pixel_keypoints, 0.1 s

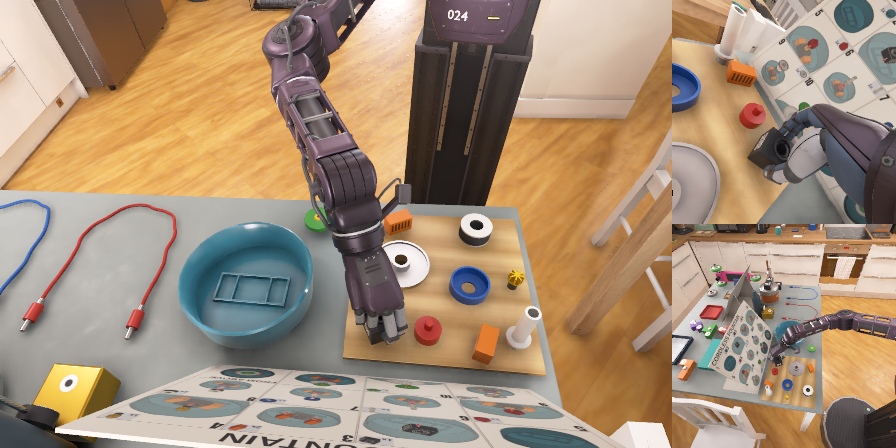R 65 126 583, 6 64 76, 33 71 -62, 44, tips 13 11 105, 20 68 106, 5 67 105, -8 34 56, -18 33 51. Base. Camera 1433, -6 -64 -76

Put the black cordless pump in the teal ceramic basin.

R548561503538611498554660507t500504500i500496500m500495500r500500500l500500500 B500500500
